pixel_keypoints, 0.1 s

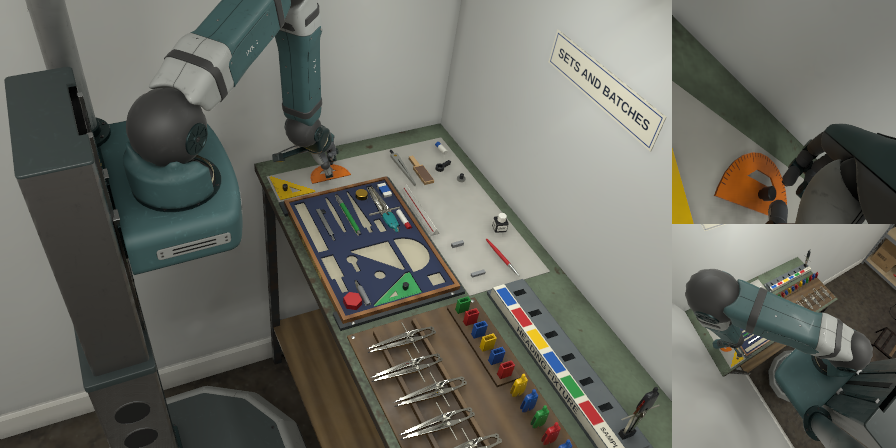R -9 -132 1639, 32 69 64, 6 -69 72, 9, tips 17 30 106, 18 65 108, 6 43 74. Base. Camera 1893, 3 -72 -70

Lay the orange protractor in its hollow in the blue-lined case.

R478360502495422503496413500t500500500i500500500m500500500 B500500500
